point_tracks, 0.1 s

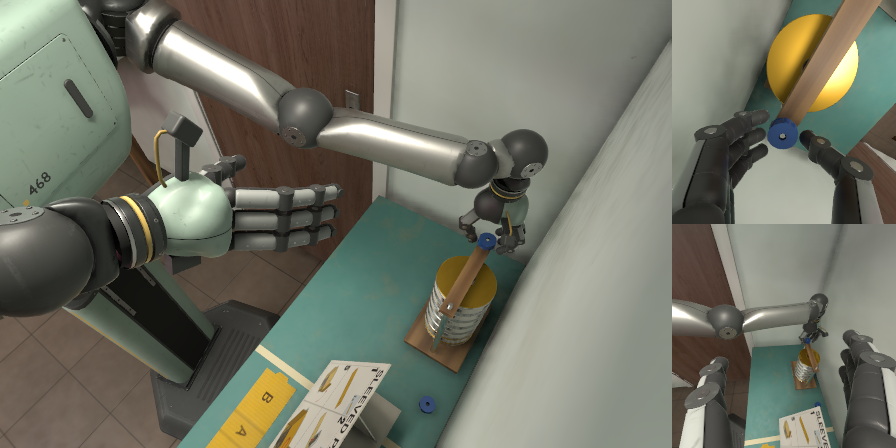R -66 -41 455, 64 -29 71, 75 42 -51, 126, tips 0 -75 145, 23 74 147, 0 74 147, -23 74 147. L 306 28 827, 8 59 81, -98 -11 17, 38, tips 0 27 145, 23 -25 147, 0 -29 146, -23 -25 146. Base. Camera 988, -6 -58 -81
0: (176.0, 215.9, 0.369)
1: (234.0, 163.3, 0.492)
2: (323.7, 212.4, 0.417)
3: (0.000, -0.075, 0.145)
4: (0.023, 0.074, 0.147)
5: (0.000, 0.074, 0.147)
6: (-0.023, 0.074, 0.147)
10: (501.4, 199.1, 0.730)
11: (471.5, 235.0, 0.832)
12: (501.6, 238.3, 0.822)
13: (0.000, 0.027, 0.145)
14: (0.023, -0.025, 0.147)
15: (0.000, -0.029, 0.146)
16: (-0.023, -0.025, 0.146)
base: (0.000, 0.000, 0.000)

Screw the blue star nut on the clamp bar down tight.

0: (175.9, 215.8, 0.370)
1: (234.0, 163.2, 0.492)
2: (323.6, 212.2, 0.417)
10: (501.4, 199.7, 0.730)
11: (473.5, 239.6, 0.826)
12: (499.2, 234.2, 0.829)
13: (0.000, 0.023, 0.145)
14: (0.023, -0.023, 0.147)
15: (0.000, -0.028, 0.146)
16: (-0.023, -0.023, 0.146)
